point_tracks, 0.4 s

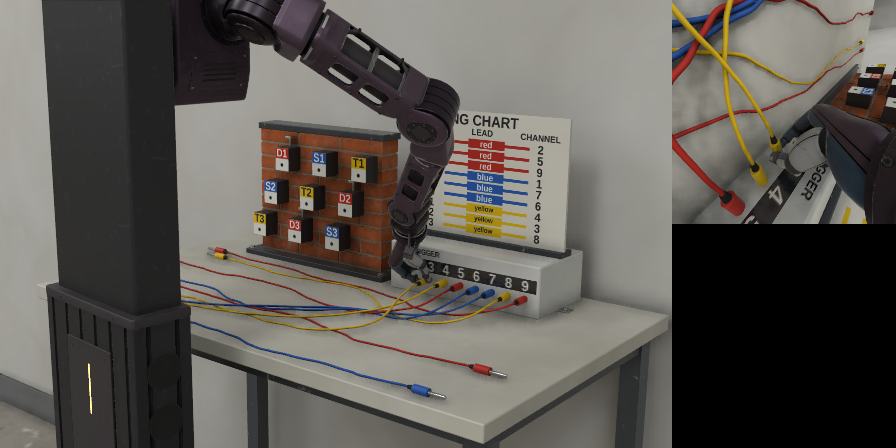R 170 108 1926, 63 64 45, -71 23 66, 1, tips 14 29 104, 13 49 105, 6 37 53, -9 36 47, -18 35 43. Base. Camera 561, 0 -98 -22
0: (384.9, 239.5, 1.872)
1: (426.0, 277.0, 1.919)
2: (417.6, 279.1, 1.934)
3: (0.014, 0.029, 0.104)
4: (0.013, 0.049, 0.105)
5: (0.006, 0.037, 0.053)
6: (-0.009, 0.036, 0.047)
7: (-0.018, 0.035, 0.043)
base: (0.000, 0.000, 0.000)

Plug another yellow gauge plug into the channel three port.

0: (384.0, 239.8, 1.871)
1: (425.6, 277.1, 1.917)
2: (416.7, 279.3, 1.932)
3: (0.015, 0.027, 0.104)
4: (0.013, 0.051, 0.105)
5: (0.006, 0.038, 0.053)
